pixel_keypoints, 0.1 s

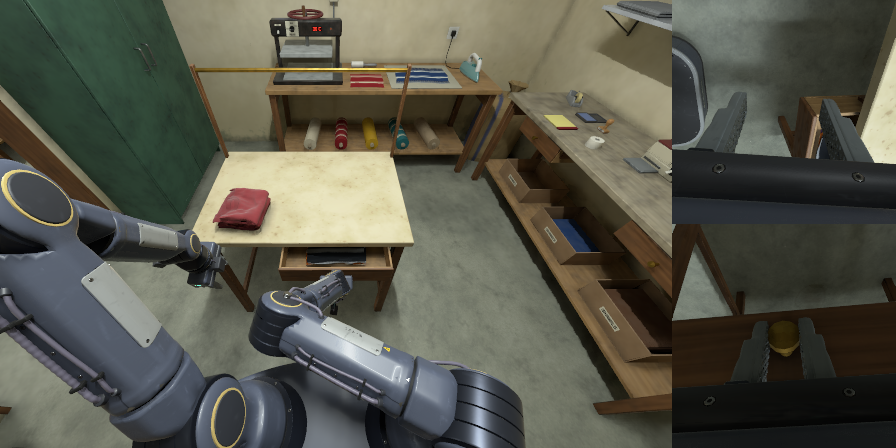R 0 222 973, 0 18 98, -100 0 0, 24. L -341 148 740, 0 44 90, 0 -90 44, 60. Base. Head 0 50. Camera 1605, 0 -64 -77

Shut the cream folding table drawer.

R499580517504575517495575517 L365555500 E500500
